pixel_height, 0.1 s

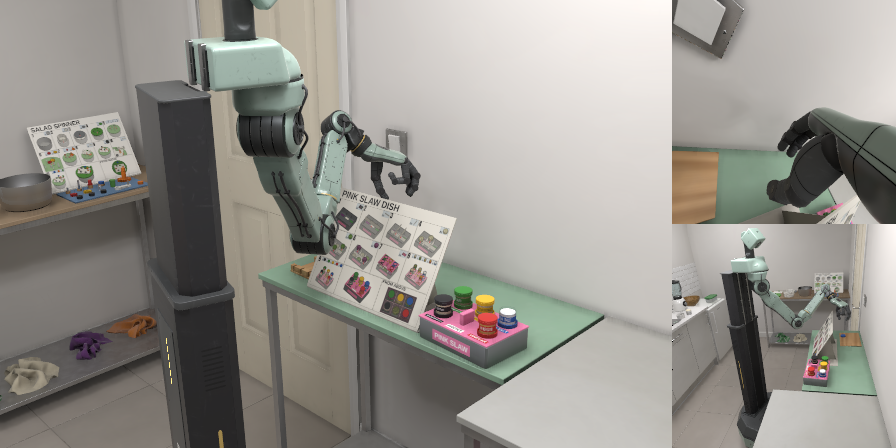R 149 633 2063, 20 98 -3, 97 -19 11, 50, tips 19 21 149, 30 91 150, 8 91 149, -14 48 79. Base. Camera 891, -1 33 94, 100 4 0

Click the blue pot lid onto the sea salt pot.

R386197232499504505499t500500500i500500500m500500500r500500500 B500500500
